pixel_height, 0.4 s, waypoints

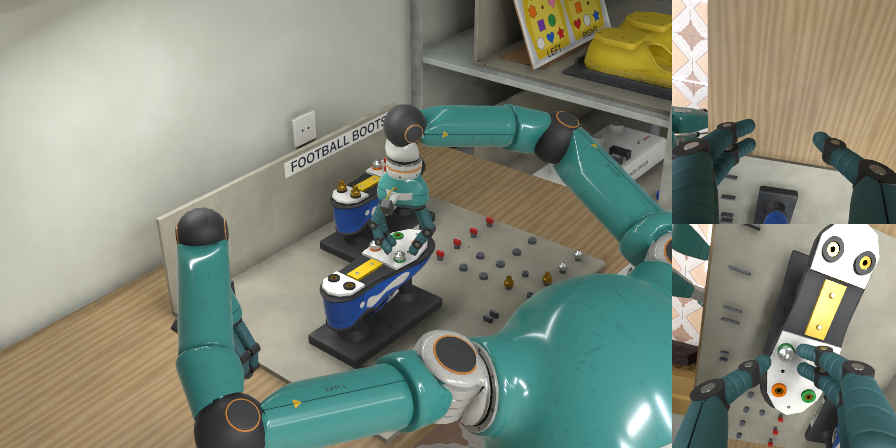R 72 892 1450, -4 100 2, -92 -4 39, 27, tips 0 -23 145, 12 22 147, -12 22 147. L -219 899 1138, 1 100 1, -82 0 58, 62, tips 0 40 145, 12 -39 146, -12 -39 147. Base. Camera 1076, -3 50 86, 100 5 0

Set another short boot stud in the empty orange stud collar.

R438230191500510499501t500500500i500501500m500501500 L221364177500500500501t500500500i500500500m500500500 B500500500
